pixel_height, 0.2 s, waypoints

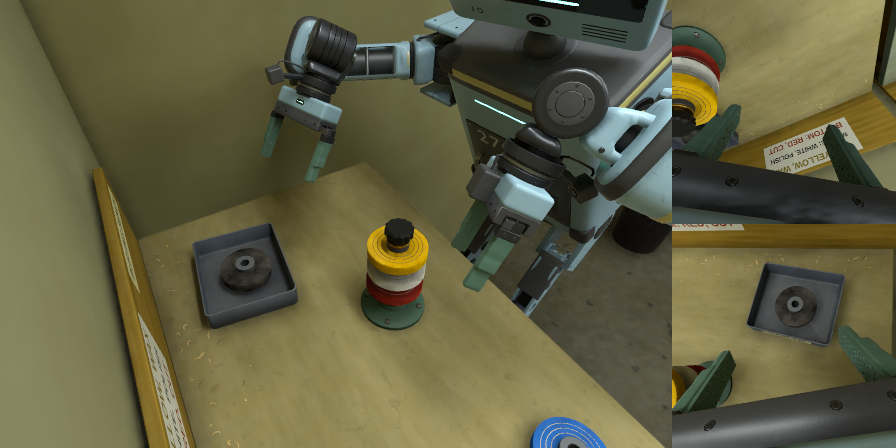R -99 446 646, -39 82 -42, -72 1 69, 110. L 154 409 370, -40 88 -25, -9 -31 -95, 88. Camera 675, -2 68 73, 100 3 0

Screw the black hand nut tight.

R287161230 L473262269498499503500
